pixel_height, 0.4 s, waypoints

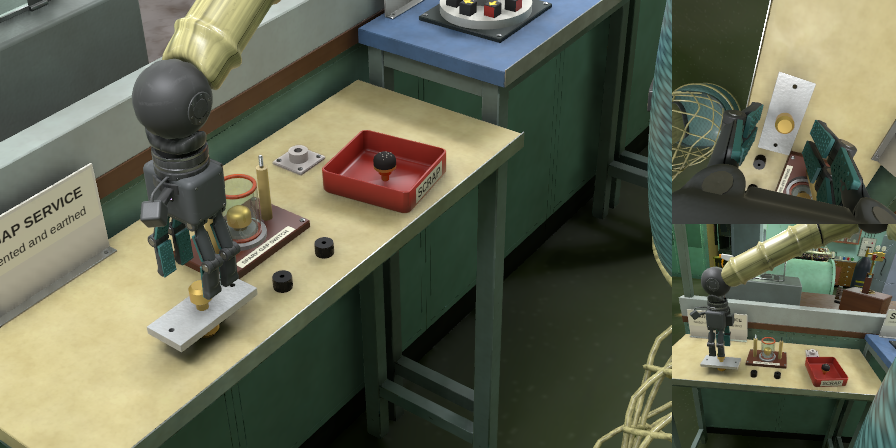R -214 814 1078, -1 100 0, -78 -1 62, 64. Base. Camera 918, -3 58 82, 100 6 0

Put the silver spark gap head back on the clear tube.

R197275091500500500479 B500500500
